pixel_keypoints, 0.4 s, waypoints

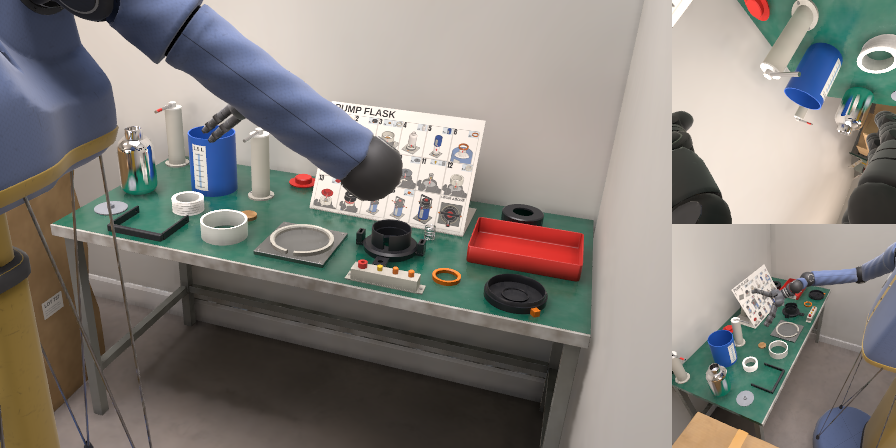R -254 -312 1860, -22 6 97, -80 55 -22, 152, tips 0 -119 156, 15 119 160, -15 119 160. Base. Camera 846, 2 -90 -43

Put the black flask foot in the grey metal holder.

R419320506436318508387365499t500500501i500499500m500499500 B500500500
